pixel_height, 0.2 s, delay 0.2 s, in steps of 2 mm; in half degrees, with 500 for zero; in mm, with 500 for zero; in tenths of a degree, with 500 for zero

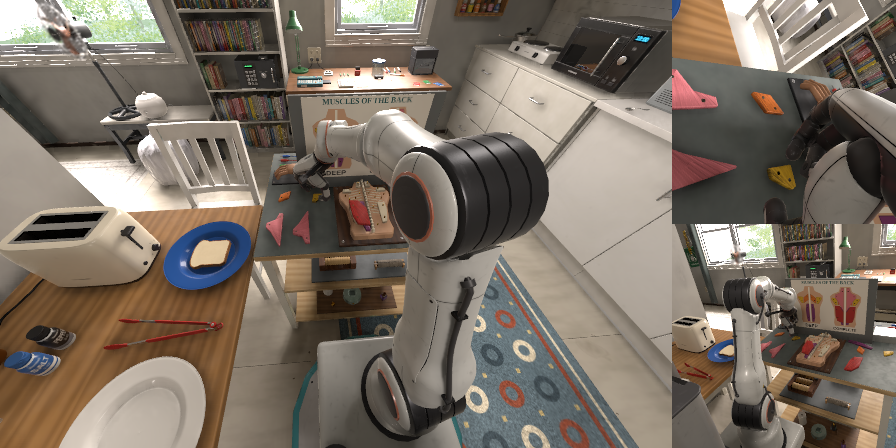R -76 543 622, 16 99 7, -72 6 69, 30, tips 22 30 160, 23 101 157, 9 62 106, -14 57 94, -30 56 85. Base. Camera 1392, 0 75 66, 100 0 0

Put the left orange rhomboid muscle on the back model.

R301192418503470497497t500502500i501497499m500500498r500500498l500500499
